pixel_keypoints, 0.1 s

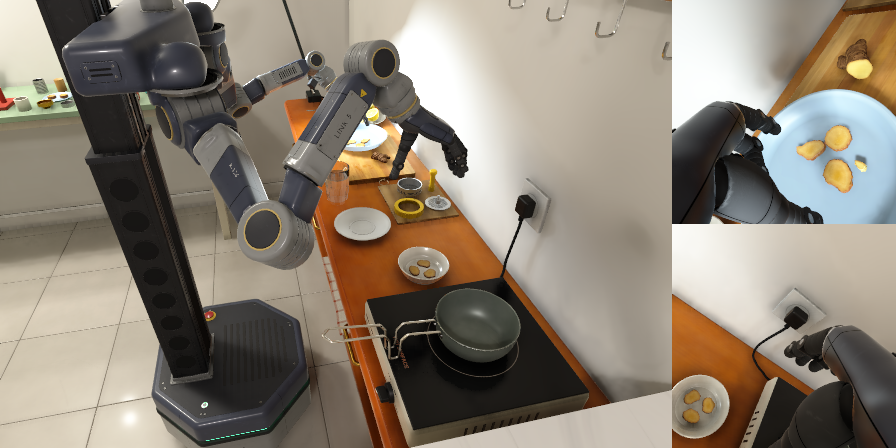R 167 -102 815, 2 81 59, 98 -13 15, 96, tips 15 -12 123, 21 106 124, 4 106 125, -13 107 122, -28 104 102. L 55 -358 1533, 14 83 55, -94 -7 35, 53, tips 21 -6 127, 18 -106 124, 6 -42 72, -10 -39 63, -21 -38 57. Base. Camera 688, -2 -81 -58

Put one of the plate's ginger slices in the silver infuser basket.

R594326500 L510298500503348502526348498t494518496i497500500m500499502r500498502l500499502 B500500500
